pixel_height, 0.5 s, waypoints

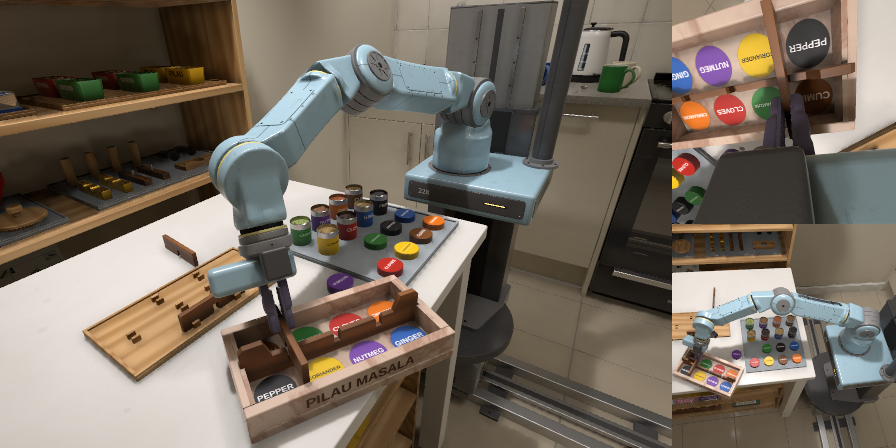R -79 333 380, 20 89 -41, -90 0 -43, 7. Base. Camera 400, -2 46 89, 100 3 0

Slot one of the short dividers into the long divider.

R285333043502500501493 B500501500
